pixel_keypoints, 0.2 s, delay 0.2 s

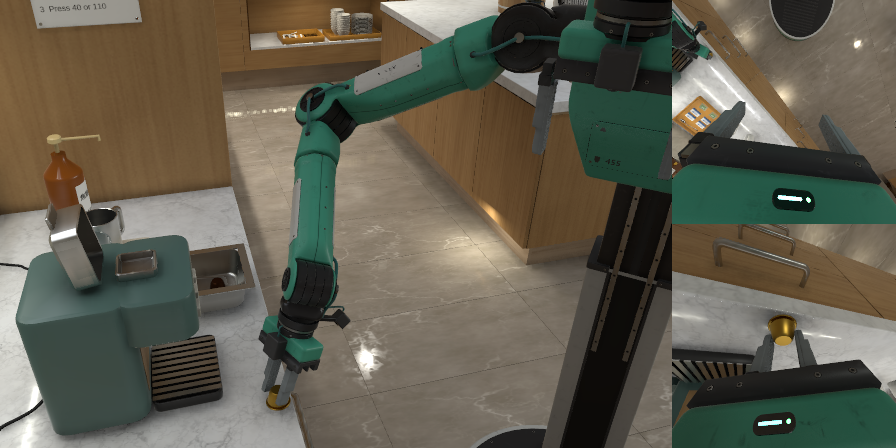R -105 291 1066, -29 92 26, 65 39 -65, 31. L 267 -72 617, 0 86 51, 87 25 -43, 110. Camera 825, 0 -86 -51

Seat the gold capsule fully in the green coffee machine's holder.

R456627478434715469441725488 L791211500833412500698373500
